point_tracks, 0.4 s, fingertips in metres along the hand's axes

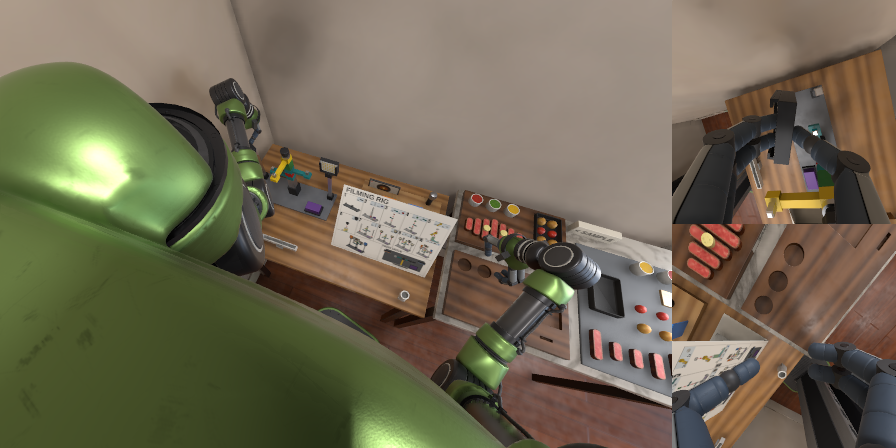R 465 120 729, 8 43 90, 32 84 -43, 46, tips 0 -32 129, 12 31 131, -12 31 131. L -339 -312 943, -31 46 84, 64 -55 53, 12, tips 0 15 144, 12 -14 146, -12 -14 146. Base. Camera 1029, 0 -43 -90
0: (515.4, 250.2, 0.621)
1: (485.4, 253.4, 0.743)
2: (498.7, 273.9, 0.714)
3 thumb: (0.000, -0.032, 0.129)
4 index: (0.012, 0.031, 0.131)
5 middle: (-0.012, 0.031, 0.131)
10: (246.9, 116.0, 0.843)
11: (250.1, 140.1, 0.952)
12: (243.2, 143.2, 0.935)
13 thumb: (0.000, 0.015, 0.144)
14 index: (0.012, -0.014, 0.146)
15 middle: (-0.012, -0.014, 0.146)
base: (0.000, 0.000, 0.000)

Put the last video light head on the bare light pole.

0: (515.5, 250.3, 0.621)
1: (485.5, 253.5, 0.743)
2: (498.7, 273.9, 0.715)
3 thumb: (0.000, -0.033, 0.129)
4 index: (0.012, 0.031, 0.130)
5 middle: (-0.012, 0.030, 0.130)
10: (242.6, 103.7, 0.838)
11: (251.4, 129.7, 0.949)
12: (248.3, 132.8, 0.940)
13 thumb: (0.000, -0.006, 0.134)
14 index: (0.012, 0.007, 0.136)
15 middle: (-0.012, 0.006, 0.137)
